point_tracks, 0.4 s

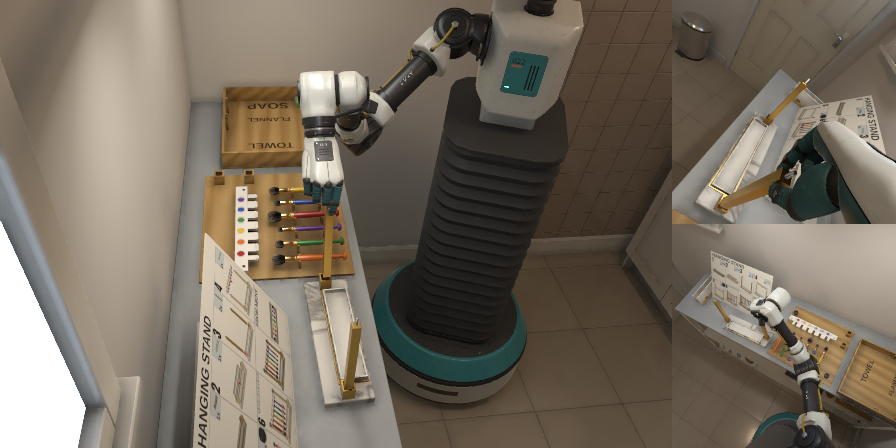R -13 -38 1155, -4 75 66, 16 66 -73, 3, tips 16 36 124, 16 62 125, 7 45 63, -10 43 56, -22 42 51. Base. Camera 1016, 6 -73 -68
0: (330.9, 154.0, 1.075)
1: (327.6, 200.2, 1.163)
2: (329.4, 207.5, 1.147)
3: (0.016, 0.036, 0.124)
4: (0.016, 0.062, 0.125)
5: (0.007, 0.045, 0.063)
6: (-0.010, 0.043, 0.056)
7: (-0.022, 0.042, 0.051)
base: (0.000, 0.000, 0.000)

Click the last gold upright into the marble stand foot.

0: (330.8, 155.0, 1.077)
1: (327.7, 201.5, 1.164)
2: (329.2, 207.9, 1.150)
3: (0.017, 0.046, 0.121)
4: (0.017, 0.051, 0.122)
